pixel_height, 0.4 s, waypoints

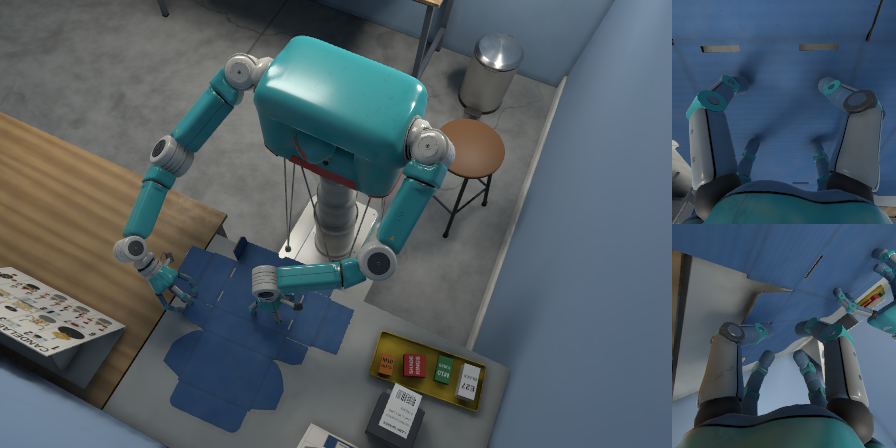R -390 1365 421, 59 68 -44, 54 -73 -41, 36, tips 0 -25 123, 25 0 123, 0 25 123, -25 0 123. L -153 1420 427, 0 100 1, 37 1 -93, 95, tips 0 54 123, 55 0 123, 0 -55 124, -56 0 123. Base. Camera 1435, 2 90 44, 100 -2 0

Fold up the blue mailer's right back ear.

R189305031497500496505t500497500i502500500m500502500r498500500 L273306000500500499502t500500500i487500501m500498500r501500501 B500500500
